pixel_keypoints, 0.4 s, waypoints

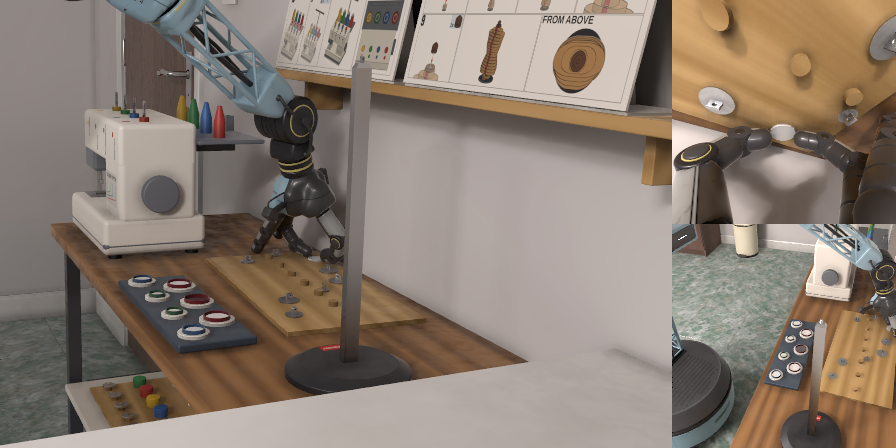R -36 60 1662, 18 87 46, -76 -17 62, 25, tips 0 -27 157, 30 122 160, 0 22 160, -30 121 160. Camera 418, 4 -98 -21

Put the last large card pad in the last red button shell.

R467454499488543500472537498t500501500i500498501m500500500r500501499
